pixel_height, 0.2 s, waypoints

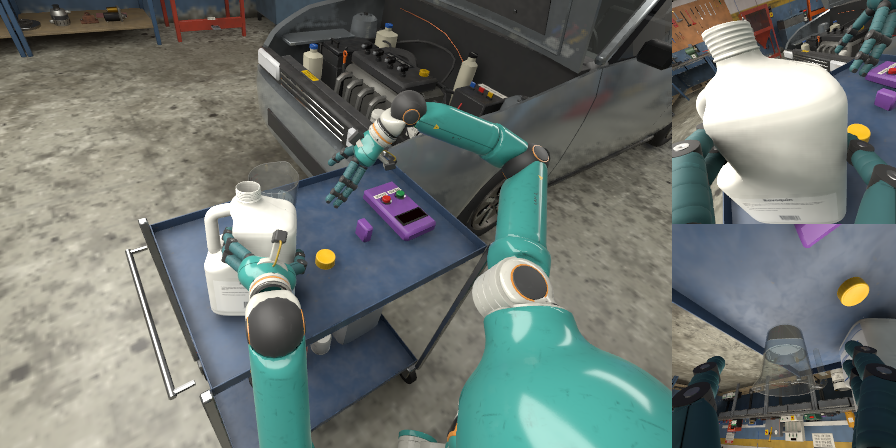R 50 526 678, -57 82 -2, 4 0 -100, 126, tips 0 -75 145, 12 74 146, -12 74 146. L -81 503 433, -21 40 89, 94 32 8, 112, tips 0 70 143, 12 -63 147, -12 -54 147. Camera 676, 7 70 71, 99 -10 0

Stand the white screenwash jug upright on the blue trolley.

R333178150500500500499t500500500i500500500m500500500 L262253168497499503486t500451499i500531502m500534496
